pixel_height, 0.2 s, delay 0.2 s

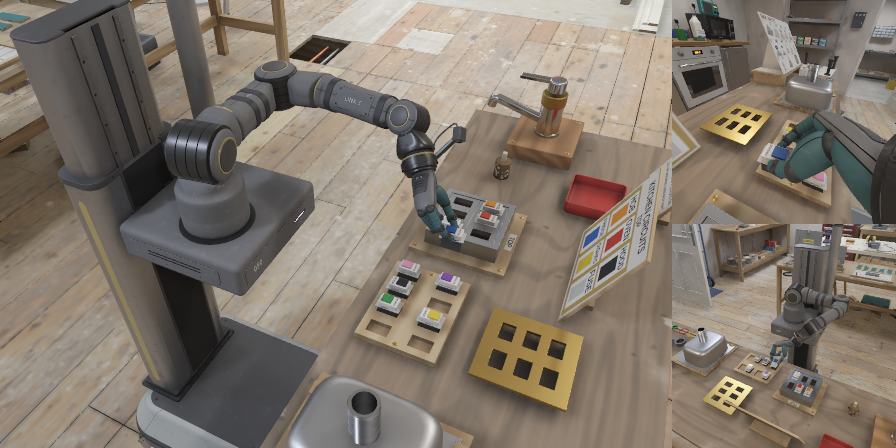R 177 670 736, 57 77 -30, -46 0 -89, 8, tips 12 25 104, 14 54 105, 6 36 54. Base. Camera 787, -3 66 75, 100 4 0

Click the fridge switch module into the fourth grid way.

R459194116500500500492t501515495i501485495m500500499
